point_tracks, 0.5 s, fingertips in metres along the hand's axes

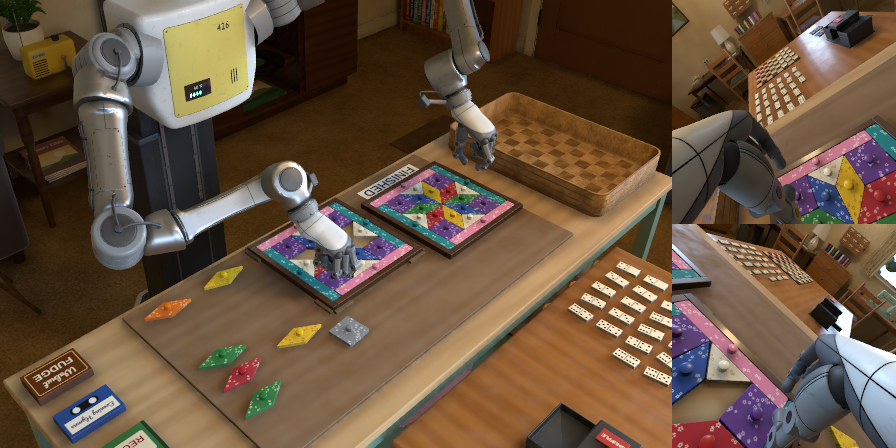R -2 103 1589, 1 80 60, 83 32 -45, 11, tips 17 32 122, 18 70 124, 6 47 79, -11 44 71. L 319 -138 1765, 0 80 60, -76 -39 52, 11, tips 17 -32 122, 18 -70 124, 7 -47 80, -11 -44 71. Base. Camera 1092, 0 -80 -60
0: (333.3, 226.6, 1.517)
1: (328.1, 269.1, 1.596)
2: (340.2, 274.2, 1.582)
3 thumb: (0.017, 0.032, 0.122)
4 index: (0.018, 0.070, 0.124)
5 middle: (0.006, 0.047, 0.079)
6 ring: (-0.011, 0.044, 0.071)
10: (475.8, 119.6, 1.694)
11: (464.6, 162.4, 1.773)
12: (475.7, 166.9, 1.757)
13 thumb: (0.017, -0.032, 0.122)
14 index: (0.018, -0.070, 0.124)
15 middle: (0.007, -0.047, 0.080)
16 ring: (-0.011, -0.044, 0.071)
base: (0.000, 0.000, 0.000)

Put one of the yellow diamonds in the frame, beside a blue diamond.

0: (305.5, 262.2, 1.428)
1: (302.9, 304.1, 1.510)
2: (311.1, 312.8, 1.490)
3 thumb: (0.016, 0.031, 0.122)
5 middle: (0.006, 0.047, 0.080)
6 ring: (-0.011, 0.044, 0.070)
10: (475.9, 119.7, 1.694)
11: (464.6, 162.4, 1.774)
12: (475.8, 167.0, 1.757)
16 ring: (-0.011, -0.044, 0.070)
